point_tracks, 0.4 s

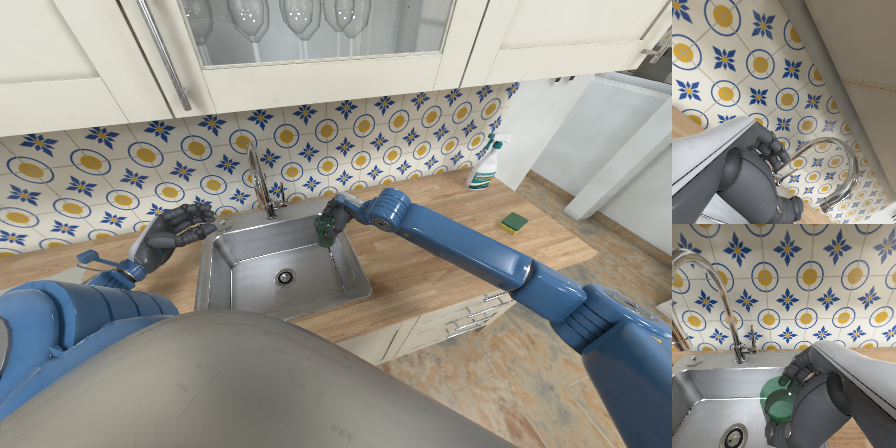R -33 11 769, -57 57 59, 0 -72 70, 62, tips 21 25 176, 30 109 178, 6 108 178, -18 102 173, -39 105 155. L -371 -13 668, 89 -32 33, 46 64 -61, 60, tips 21 -26 177, 30 -107 178, 6 -107 178, -18 -108 173, -39 -111 155. Camera 1591, 0 -70 -72
0: (346.9, 203.6, 0.699)
1: (324.7, 235.5, 0.741)
2: (325.3, 217.5, 0.798)
3: (0.021, 0.025, 0.176)
4: (0.030, 0.109, 0.178)
5: (0.006, 0.108, 0.178)
6: (-0.018, 0.102, 0.173)
7: (-0.039, 0.105, 0.155)
10: (158.3, 232.4, 0.628)
11: (207.6, 227.6, 0.643)
12: (204.2, 210.0, 0.692)
13: (0.021, -0.026, 0.177)
14: (0.030, -0.107, 0.178)
15: (0.006, -0.107, 0.178)
16: (-0.018, -0.108, 0.173)
17: (-0.039, -0.111, 0.155)

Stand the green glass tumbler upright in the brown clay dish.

0: (383.1, 203.0, 0.691)
1: (356.7, 230.9, 0.746)
2: (358.6, 216.7, 0.792)
3: (0.023, 0.043, 0.173)
4: (0.030, 0.098, 0.177)
5: (0.006, 0.101, 0.177)
10: (158.3, 232.6, 0.628)
11: (207.6, 227.7, 0.643)
12: (204.2, 210.1, 0.692)
